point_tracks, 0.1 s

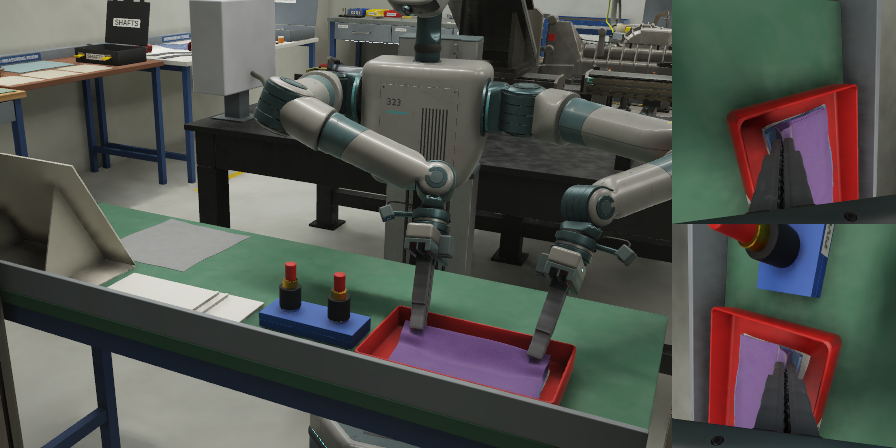R 144 174 1300, -15 96 -22, 37 26 89, 3. L 329 209 1213, -37 92 -12, -36 -26 -89, 2. Base. Camera 645, 1 -94 -34
0: (425.6, 255.7, 1.326)
1: (415.4, 321.5, 1.290)
2: (418.9, 323.3, 1.310)
10: (560.3, 282.2, 1.227)
11: (535.1, 349.9, 1.203)
12: (536.8, 351.3, 1.223)
base: (0.000, 0.000, 0.000)

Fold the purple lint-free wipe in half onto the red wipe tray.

0: (426.0, 255.9, 1.327)
1: (415.6, 321.6, 1.290)
2: (419.2, 323.4, 1.311)
10: (560.4, 282.5, 1.229)
11: (535.5, 350.0, 1.204)
12: (537.2, 351.6, 1.224)
